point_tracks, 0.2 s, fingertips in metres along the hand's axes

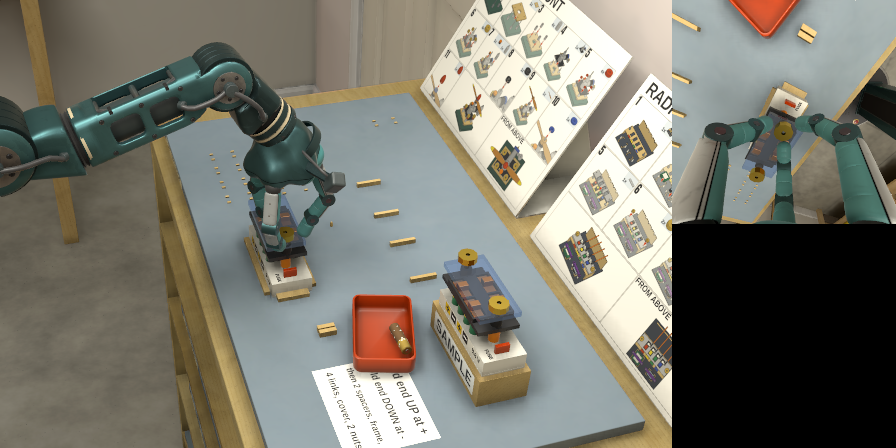R -66 7 1305, -2 80 60, -97 13 -20, 31, tips 0 -24 152, 21 12 152, -20 12 153. Base. Camera 1737, 2 -80 -61
0: (282.5, 150.3, 1.233)
1: (303.2, 225.7, 1.310)
2: (264.5, 231.1, 1.300)
3 thumb: (0.000, -0.024, 0.152)
4 index: (0.021, 0.012, 0.152)
5 middle: (-0.020, 0.012, 0.153)
base: (0.000, 0.000, 0.000)

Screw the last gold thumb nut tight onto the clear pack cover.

0: (282.4, 150.5, 1.233)
1: (300.4, 226.3, 1.310)
2: (266.9, 230.9, 1.301)
3 thumb: (0.000, -0.019, 0.152)
4 index: (0.017, 0.009, 0.152)
5 middle: (-0.015, 0.009, 0.153)
